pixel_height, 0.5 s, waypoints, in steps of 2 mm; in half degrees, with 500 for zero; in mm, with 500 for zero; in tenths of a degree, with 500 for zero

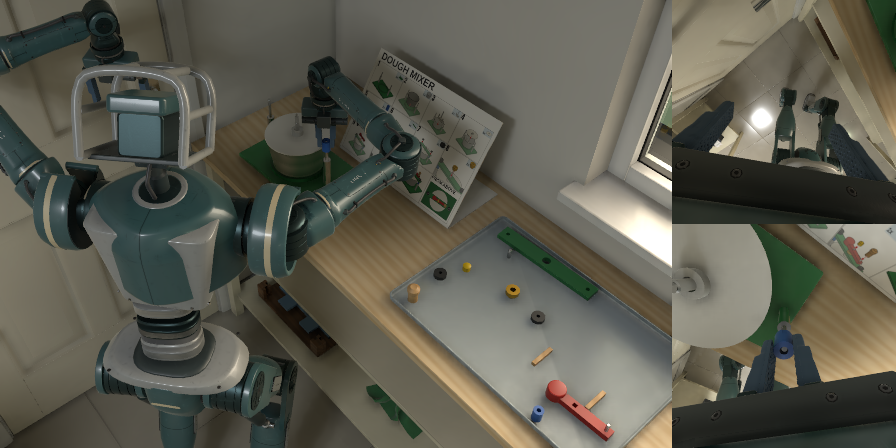R -33 1216 1437, 1 100 0, 100 -1 -8, 21. L -491 1026 1360, 0 100 0, 98 0 -18, 110. Base. Camera 2203, -1 73 69, 100 1 0

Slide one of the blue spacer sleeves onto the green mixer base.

R326144487500500500479 L121099588 B500500500
